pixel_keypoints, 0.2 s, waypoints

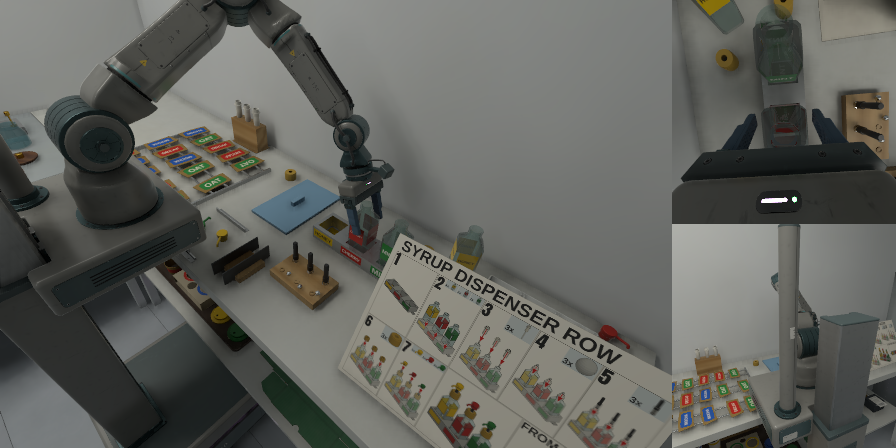R 79 -5 838, 20 88 44, -66 45 -60, 80. Base. Camera 648, 6 -76 -64

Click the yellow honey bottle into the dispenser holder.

R527409467548464474524493463 B500500500
